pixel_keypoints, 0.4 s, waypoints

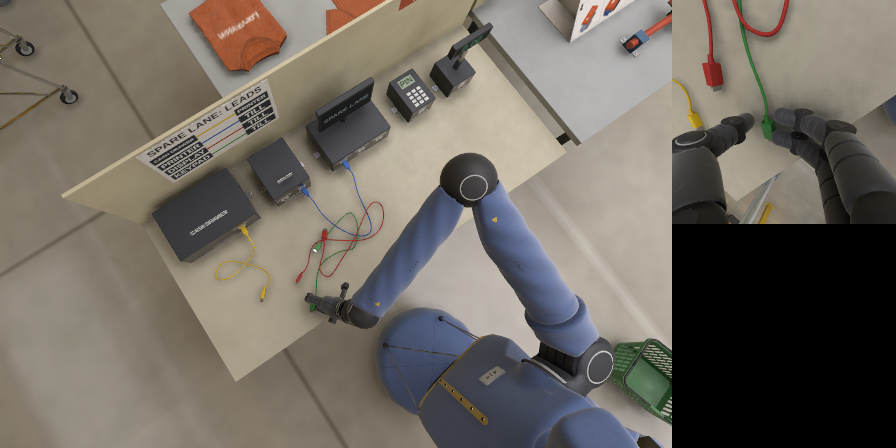R -53 286 1296, -42 12 90, 83 46 32, 24, tips 0 -51 177, 15 -4 167, -15 -5 167. Base. Camera 1339, 1 -17 -99

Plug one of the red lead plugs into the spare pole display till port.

R498623495480616497488621494t500505500i500500500m500501500 B500500500
